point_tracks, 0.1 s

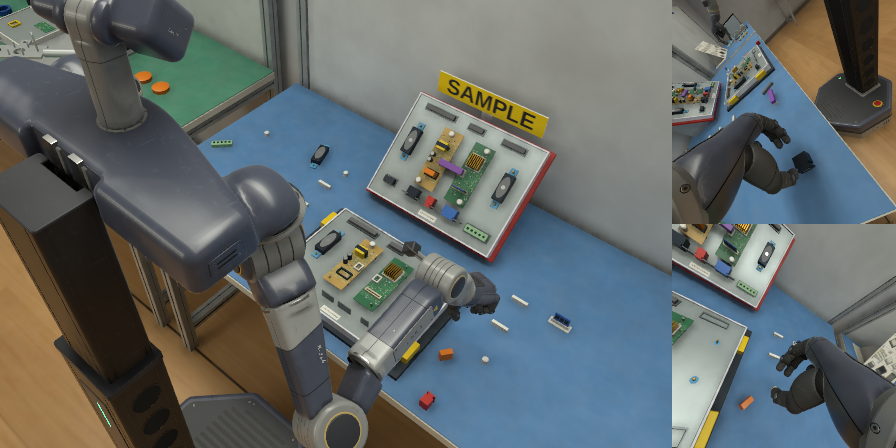R 256 173 1246, 0 68 73, 80 -44 41, 25, tips 15 27 124, 24 67 125, 6 67 125, -10 40 66, -21 39 59. L -449 -127 1638, 0 69 73, -75 -48 45, 40, tips 14 -20 124, 24 -74 126, 7 -74 125, -10 -40 66, -21 -39 60. Base. Camera 1978, 1 -68 -73
0: (473.0, 271.9, 1.159)
1: (454.9, 315.0, 1.237)
2: (471.0, 303.9, 1.256)
3: (0.015, 0.027, 0.124)
4: (0.024, 0.067, 0.125)
5: (0.006, 0.067, 0.125)
6: (-0.010, 0.040, 0.066)
7: (-0.021, 0.039, 0.059)
10: (154.7, 138.9, 1.551)
11: (157.2, 169.7, 1.652)
12: (171.5, 179.8, 1.625)
13: (0.014, -0.020, 0.124)
14: (0.024, -0.074, 0.126)
15: (0.007, -0.074, 0.125)
16: (-0.010, -0.040, 0.066)
17: (-0.021, -0.039, 0.060)
base: (0.000, 0.000, 0.000)

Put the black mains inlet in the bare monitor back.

0: (473.2, 271.9, 1.159)
1: (455.1, 315.0, 1.237)
2: (471.1, 303.9, 1.256)
3: (0.016, 0.027, 0.125)
7: (-0.022, 0.039, 0.059)
10: (153.8, 143.7, 1.560)
11: (155.8, 173.9, 1.660)
12: (170.3, 184.0, 1.634)
13: (0.015, -0.020, 0.124)
14: (0.024, -0.075, 0.126)
15: (0.007, -0.075, 0.125)
16: (-0.010, -0.040, 0.065)
17: (-0.021, -0.040, 0.059)
